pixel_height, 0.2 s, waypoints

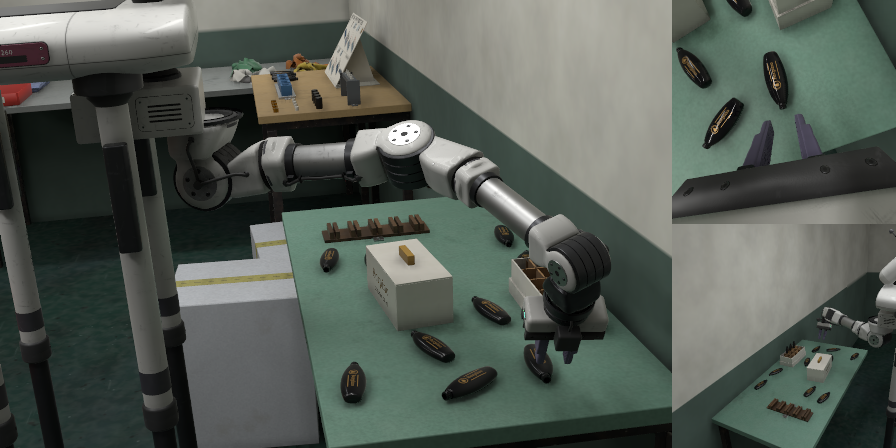R 290 635 1180, -1 87 50, 100 3 -4, 30. Base. Camera 708, -2 33 95, 100 6 0

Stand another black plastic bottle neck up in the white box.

R553359065500495497500 B500500500
